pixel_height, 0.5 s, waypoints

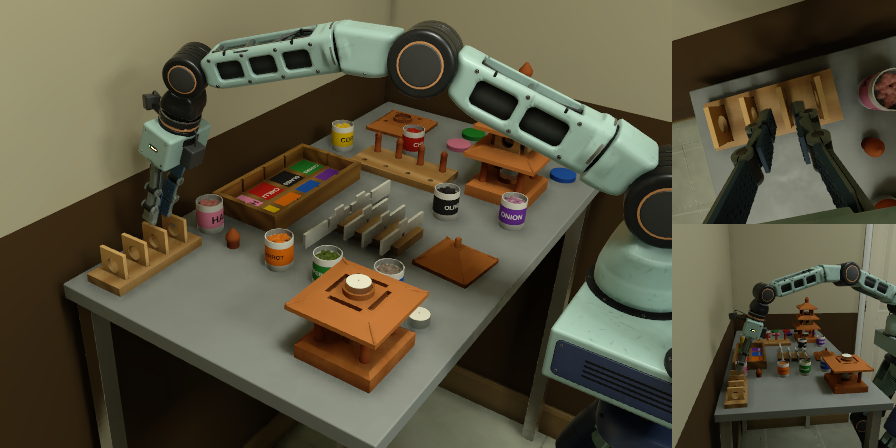R -279 645 1136, -28 94 18, 55 1 83, 22. Base. Camera 748, 2 51 86, 100 -4 0

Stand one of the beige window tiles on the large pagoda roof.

R156226065500500501500 B500500500
